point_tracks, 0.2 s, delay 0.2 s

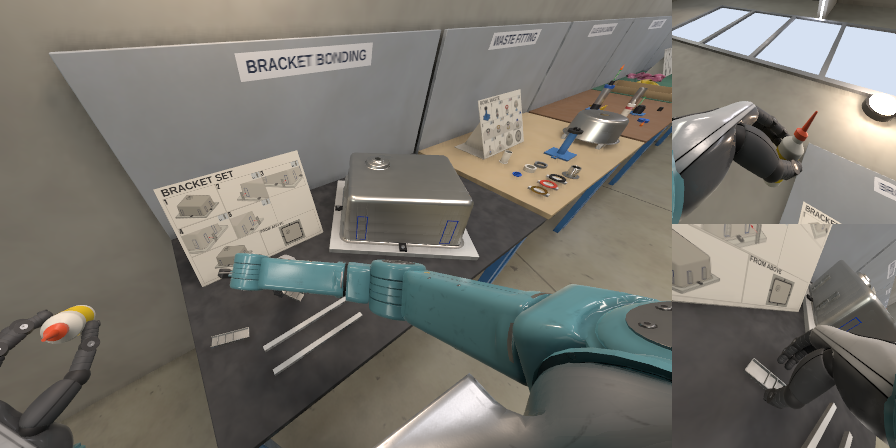R -140 171 678, 0 74 67, 41 -61 68, 44, tips 15 17 124, 21 75 126, 4 76 125. L -334 127 294, 2 -79 61, 76 41 51, 30, tips 15 -23 124, 21 -67 126, 4 -68 125. Base. Head -28 42. Camera 1400, 0 -74 -67
0: (278.9, 255.8, 0.598)
1: (279.1, 292.7, 0.656)
2: (291.5, 275.1, 0.700)
3: (0.015, 0.017, 0.124)
4: (0.021, 0.075, 0.126)
5: (0.004, 0.076, 0.125)
10: (-32.1, 464.5, 0.221)
11: (87.6, 330.4, 0.306)
12: (33.1, 322.5, 0.281)
13: (0.015, -0.023, 0.124)
14: (0.021, -0.067, 0.126)
15: (0.004, -0.068, 0.125)
base: (0.000, 0.000, 0.000)
head: (-0.490, 0.735)

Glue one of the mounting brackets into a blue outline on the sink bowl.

0: (278.8, 258.0, 0.605)
1: (279.9, 293.1, 0.667)
2: (290.6, 277.8, 0.704)
3: (0.015, 0.021, 0.124)
4: (0.021, 0.073, 0.125)
5: (0.004, 0.074, 0.125)
10: (-32.1, 464.8, 0.221)
11: (80.1, 329.5, 0.303)
12: (41.7, 324.0, 0.285)
13: (0.016, -0.031, 0.123)
14: (0.021, -0.062, 0.124)
15: (0.004, -0.065, 0.125)
head: (-0.488, 0.734)
